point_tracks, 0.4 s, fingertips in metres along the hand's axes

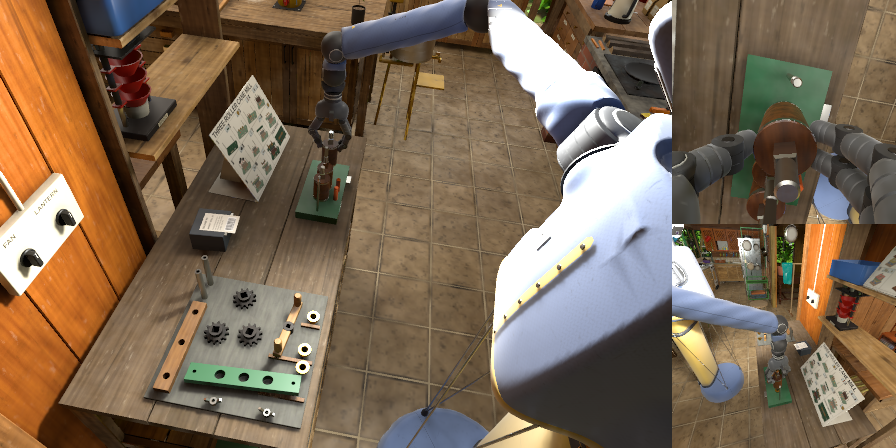R -21 -290 1551, -6 70 71, 100 7 1, 47, tips 0 -36 176, 15 33 178, -15 35 178. Base. Camera 1116, 7 -68 -73
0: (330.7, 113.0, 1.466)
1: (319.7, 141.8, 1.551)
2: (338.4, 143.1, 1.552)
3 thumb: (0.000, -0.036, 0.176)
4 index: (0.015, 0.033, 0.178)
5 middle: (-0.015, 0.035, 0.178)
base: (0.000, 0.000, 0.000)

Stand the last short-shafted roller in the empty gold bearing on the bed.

0: (330.5, 120.5, 1.485)
1: (321.4, 148.5, 1.570)
2: (335.9, 149.6, 1.571)
3 thumb: (0.000, -0.008, 0.167)
4 index: (0.015, 0.012, 0.172)
5 middle: (-0.015, 0.012, 0.172)
